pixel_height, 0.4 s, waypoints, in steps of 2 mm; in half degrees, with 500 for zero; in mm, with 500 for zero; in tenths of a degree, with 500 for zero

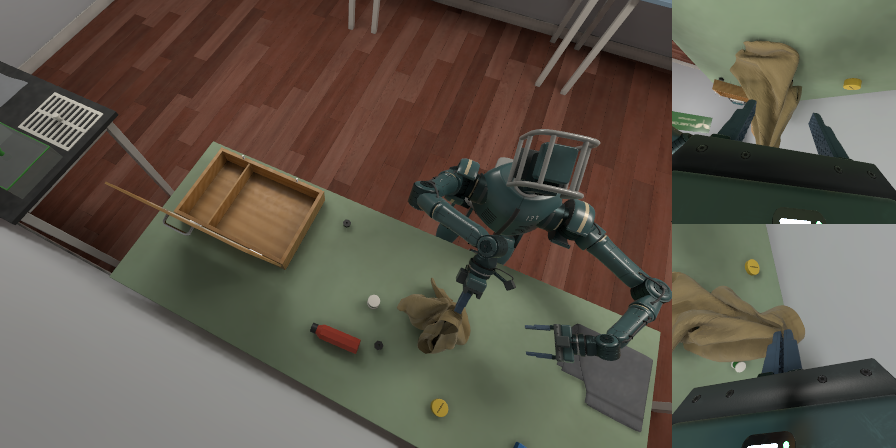R 343 1036 189, -32 68 -66, -30 -73 -61, 2. L 633 1247 119, -84 52 15, -16 1 -99, 75. Base. Camera 2235, -1 91 40, 100 1 0

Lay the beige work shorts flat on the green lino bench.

R467303623489500506498 L529339497502502514500 B500500500
